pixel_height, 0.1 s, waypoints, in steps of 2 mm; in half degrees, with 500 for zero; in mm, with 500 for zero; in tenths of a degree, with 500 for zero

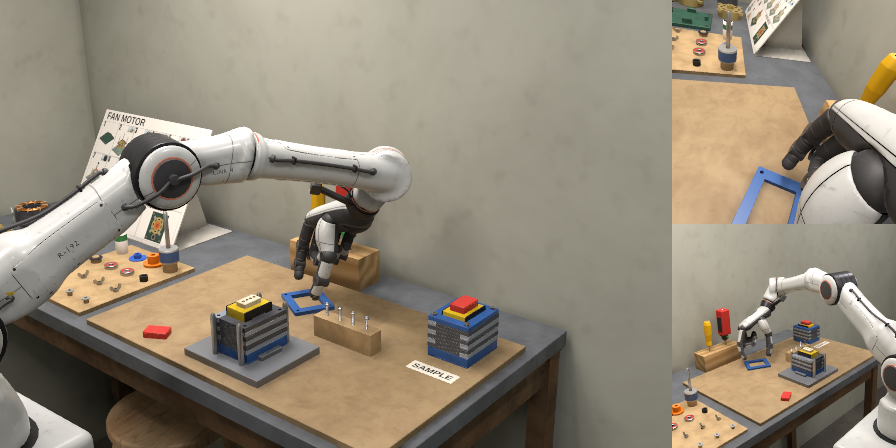R -66 634 1488, -32 94 -12, -34 1 94, 52, tips 21 16 176, 21 116 178, 9 62 106, -14 57 94, -30 55 85. Base. Camera 1496, -1 33 94, 100 2 0

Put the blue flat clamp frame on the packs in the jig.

R307286424500501500500t500500500i500500500m500499499r500501499l500500500 B500500500
